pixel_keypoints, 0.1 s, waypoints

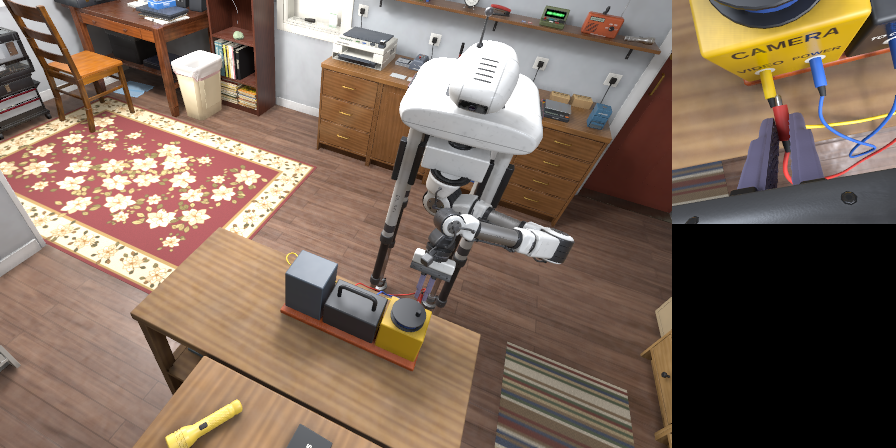R 241 199 1070, -25 91 32, -91 -34 25, 11. Base. Camera 1807, 9 -73 -68

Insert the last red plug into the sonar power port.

R579537517568595518562591515 B500500500
